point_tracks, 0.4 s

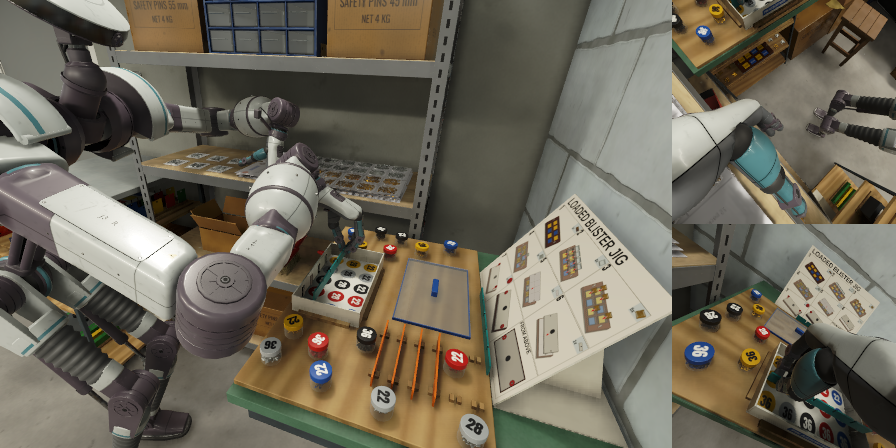R 26 57 882, 3 91 41, 94 11 -32, 0, tips 22 50 153, 34 68 154, 9 68 154. L -293 -154 1125, -76 52 40, -50 -85 16, 119, tips 21 14 152, 30 -130 154, 6 -130 154. Base. Camera 1352, 4 -90 -44
0: (343.5, 202.8, 0.833)
1: (340.9, 243.6, 0.885)
2: (347.9, 244.5, 0.879)
3: (0.022, 0.050, 0.153)
4: (0.034, 0.068, 0.154)
5: (0.009, 0.068, 0.154)
10: (274.3, 158.1, 1.078)
11: (241.8, 162.2, 1.137)
12: (259.9, 195.4, 1.114)
13: (0.021, 0.014, 0.152)
14: (0.030, -0.130, 0.154)
15: (0.006, -0.130, 0.154)
base: (0.000, 0.000, 0.000)

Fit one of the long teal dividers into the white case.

0: (343.3, 207.5, 0.838)
1: (340.8, 247.7, 0.890)
2: (347.8, 248.6, 0.884)
3: (0.025, 0.072, 0.145)
4: (0.031, 0.057, 0.149)
5: (0.008, 0.057, 0.149)
10: (274.2, 158.0, 1.078)
11: (241.7, 162.2, 1.137)
12: (259.7, 195.3, 1.114)
